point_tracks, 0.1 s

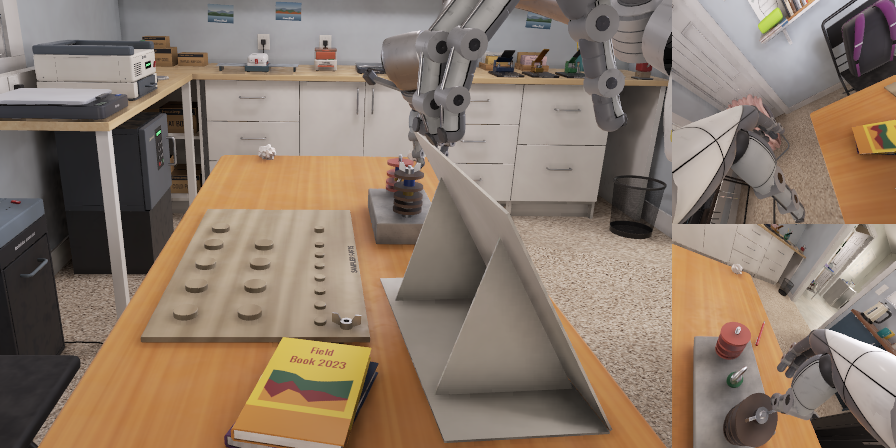R 183 -131 1239, -2 94 34, 69 -23 68, 34, tips 15 28 133, 25 79 135, 7 78 136, -11 44 71. L 118 -71 392, -1 94 34, 96 -8 27, 104, tips 9 10 133, 25 -112 135, 6 -113 135, -11 -113 131. Base. Camera 453, 2 -94 -34
0: (430.4, 97.3, 1.198)
1: (418.1, 160.0, 1.221)
2: (434.2, 155.6, 1.258)
3: (0.015, 0.028, 0.133)
4: (0.025, 0.079, 0.135)
5: (0.007, 0.078, 0.136)
6: (-0.011, 0.044, 0.071)
10: (546.2, -100.7, 0.351)
11: (603.7, 108.1, 0.408)
12: (431.9, 114.9, 0.375)
13: (0.009, 0.010, 0.133)
14: (0.025, -0.112, 0.135)
15: (0.006, -0.113, 0.135)
16: (-0.011, -0.113, 0.131)
base: (0.000, 0.000, 0.000)

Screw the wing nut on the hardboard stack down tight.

0: (430.5, 97.4, 1.198)
1: (417.5, 160.4, 1.218)
2: (435.1, 155.6, 1.259)
3: (0.014, 0.022, 0.134)
4: (0.025, 0.078, 0.136)
10: (546.5, -100.5, 0.351)
11: (603.9, 108.3, 0.408)
12: (432.1, 115.0, 0.375)
